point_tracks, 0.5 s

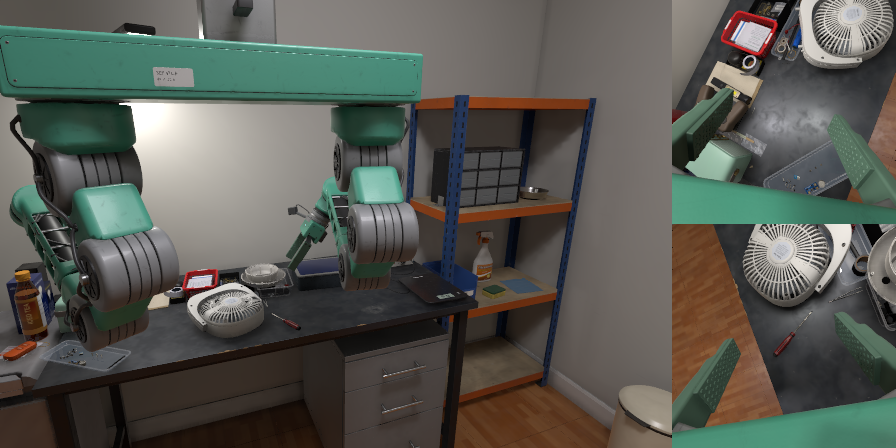R -134 109 1166, -55 83 8, -18 -21 96, 104. L -587 98 1032, 32 56 77, 49 59 -64, 104. Base. Camera 623, 0 -96 -27
0: (312.4, 226.0, 1.156)
1: (292.3, 265.3, 1.106)
2: (289.5, 253.0, 1.225)
10: (79.7, 235.7, 0.940)
11: (119.7, 275.1, 0.993)
12: (113.7, 244.9, 1.072)
base: (0.000, 0.000, 0.000)

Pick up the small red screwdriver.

0: (312.5, 226.0, 1.156)
1: (292.3, 265.3, 1.106)
2: (289.5, 253.0, 1.225)
10: (115.9, 231.9, 0.963)
11: (123.5, 279.4, 1.011)
12: (157.0, 245.5, 1.082)
